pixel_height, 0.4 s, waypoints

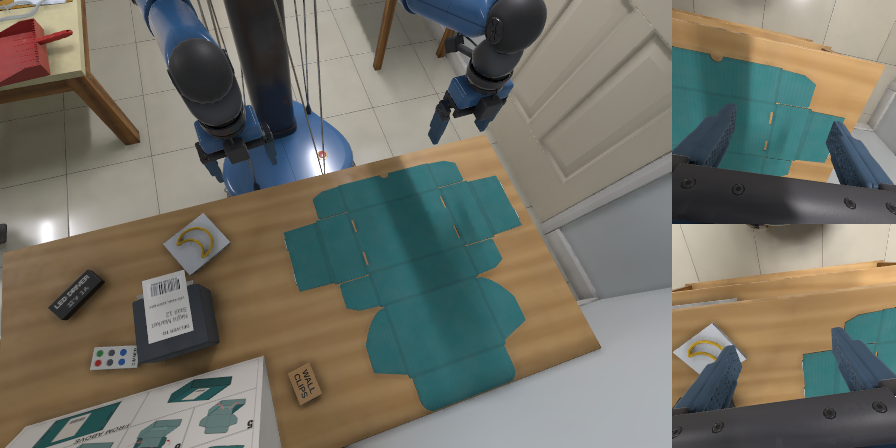R -141 553 326, 5 100 0, 93 -4 37, 94. L 275 534 411, 5 100 -4, 95 -3 31, 94. Base. Camera 699, 5 93 35, 100 -6 0

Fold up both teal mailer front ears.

R244164147 L457128165 B561590482
